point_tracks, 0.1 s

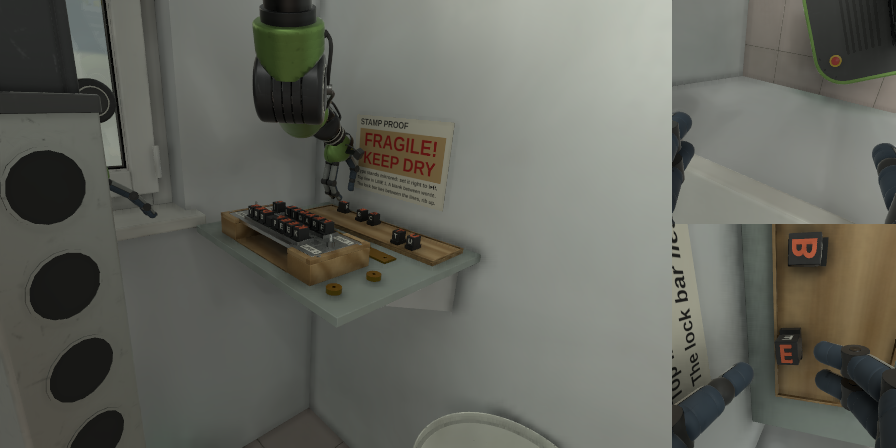R 20 -93 1046, 11 88 46, -66 41 -63, 44, tips 0 -31 146, 12 30 147, -12 30 147. L -429 9 736, 19 82 53, -67 51 -54, 126, tips 0 75 145, 12 -74 147, -12 -74 147. Base. Camera 309, 4 -95 -31
0: (337.6, 146.2, 0.991)
1: (349.8, 184.8, 1.066)
2: (334.5, 193.2, 1.026)
3: (0.000, -0.031, 0.146)
4: (0.012, 0.030, 0.147)
5: (-0.012, 0.030, 0.147)
10: (76.9, 172.0, 0.673)
11: (71.7, 248.6, 0.697)
12: (146.9, 209.4, 0.776)
13: (0.000, 0.075, 0.145)
14: (0.012, -0.074, 0.147)
15: (-0.012, -0.074, 0.147)
base: (0.000, 0.000, 0.000)

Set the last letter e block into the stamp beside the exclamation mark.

0: (337.9, 146.6, 0.992)
1: (350.3, 184.9, 1.068)
2: (334.9, 193.5, 1.028)
3: (0.000, -0.032, 0.145)
4: (0.012, 0.031, 0.147)
5: (-0.012, 0.031, 0.147)
10: (76.8, 172.0, 0.672)
11: (71.6, 248.7, 0.697)
12: (146.9, 209.4, 0.776)
